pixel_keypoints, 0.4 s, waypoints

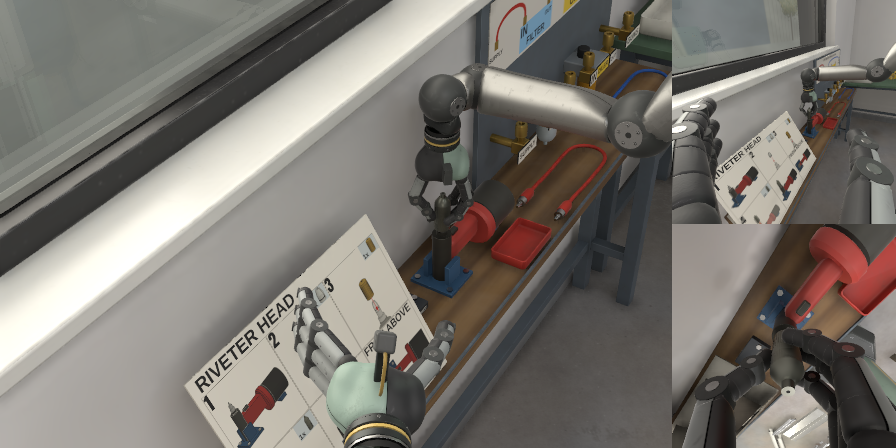R 187 -21 1553, 7 78 62, 99 -11 3, 22, tips 0 -18 145, 23 7 144, 0 22 147, -23 8 143. L 39 104 896, 1 -57 82, 99 12 7, 126, tips 0 76 145, 23 -74 147, 0 -74 147, -23 -74 147. Base. Camera 1127, -8 -78 -62

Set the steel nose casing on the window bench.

R605393499597474503612479496t500514495i500501500m500484495r500501501 L540779500607661500467637500 B500500500
